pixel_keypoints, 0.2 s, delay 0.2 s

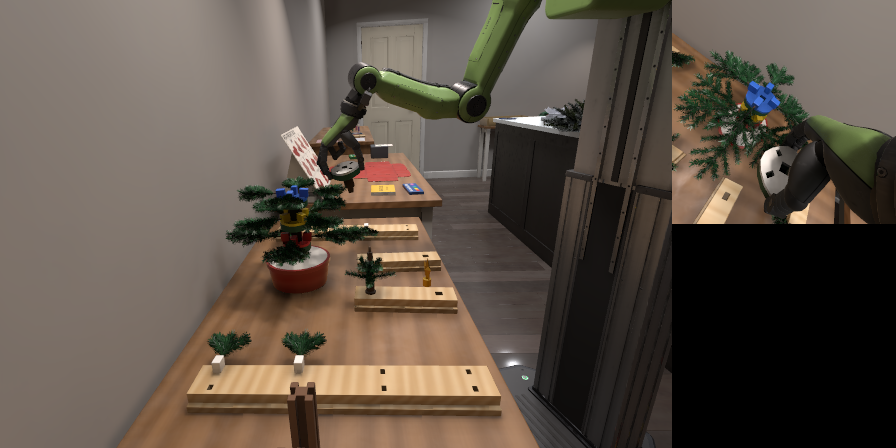R 23 -139 952, 29 88 36, -95 23 21, 67, tips 15 5 124, 24 86 126, 6 88 125, -10 43 56. Base. Camera 1170, -5 -94 -32

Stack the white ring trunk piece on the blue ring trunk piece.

R466313450488387446460392440t500519499i499491500m500490499r500499500 B500500500
